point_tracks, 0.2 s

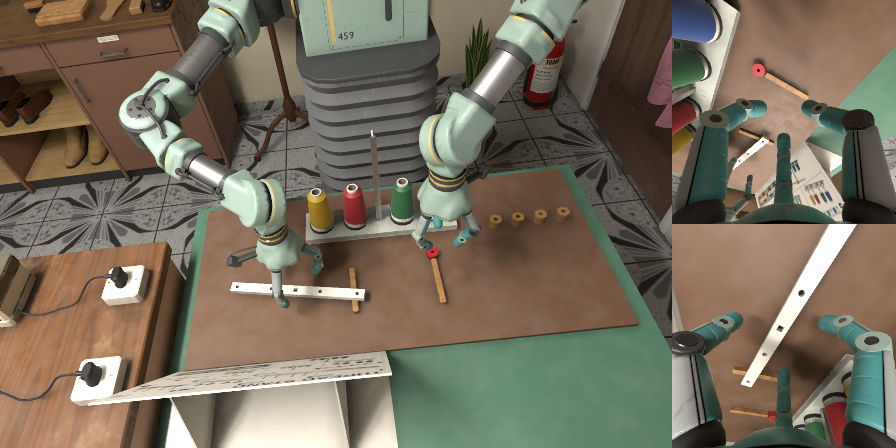R -93 113 986, 15 63 76, 18 -77 61, 92, tips 0 -59 147, 45 26 147, -45 26 147. L 201 21 895, 11 63 77, 89 28 -37, 46, tips 0 31 146, 27 -16 147, -27 -16 146. Base. Camera 878, -12 -64 -76
0: (276.6, 242.4, 0.895)
1: (284.3, 300.2, 0.952)
2: (296.9, 254.9, 1.021)
3: (0.000, -0.059, 0.147)
4: (0.045, 0.026, 0.147)
5: (-0.045, 0.026, 0.147)
10: (444.6, 190.9, 0.803)
11: (457.7, 239.3, 0.883)
12: (423.9, 229.2, 0.907)
13: (0.000, 0.031, 0.146)
14: (0.027, -0.016, 0.147)
15: (-0.027, -0.016, 0.146)
base: (0.000, 0.000, 0.000)

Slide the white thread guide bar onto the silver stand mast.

0: (278.4, 244.2, 0.902)
1: (287.0, 297.6, 0.964)
2: (297.0, 260.2, 1.021)
3: (0.000, -0.051, 0.147)
4: (0.035, 0.020, 0.142)
5: (-0.035, 0.020, 0.142)
10: (444.6, 191.0, 0.803)
11: (457.7, 239.3, 0.883)
12: (423.9, 229.2, 0.907)
13: (0.000, 0.032, 0.146)
